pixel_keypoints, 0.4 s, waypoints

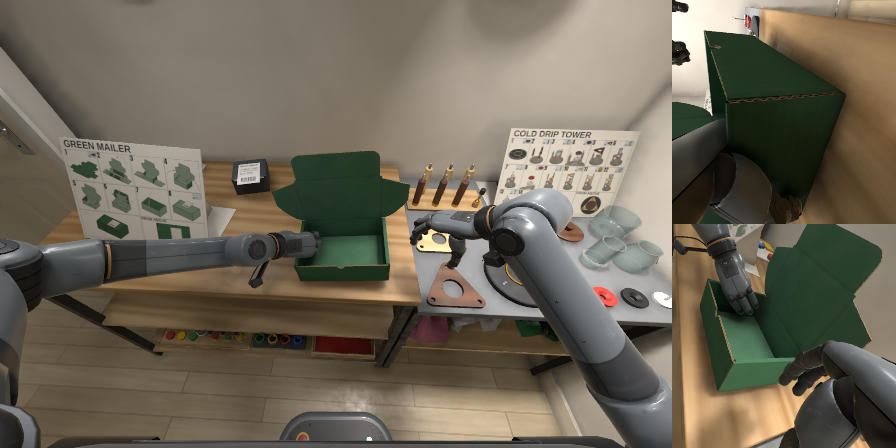R 223 60 581, -3 65 76, -66 -58 47, 76, tips 17 0 123, 28 93 124, 6 93 124, -17 93 121. L -89 58 752, 0 -10 100, -100 -3 0, 8, tips 17 -34 123, 25 -58 125, 6 -59 124, -13 -55 121. Base. Head 0 49. Camera 1434, 0 -66 -75

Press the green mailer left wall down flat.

R616485502612557504580521499t500500500i500500500m500500500r500500500 L464541495463526496476527496t499501499i500498500m500499500r500497500 B500500500
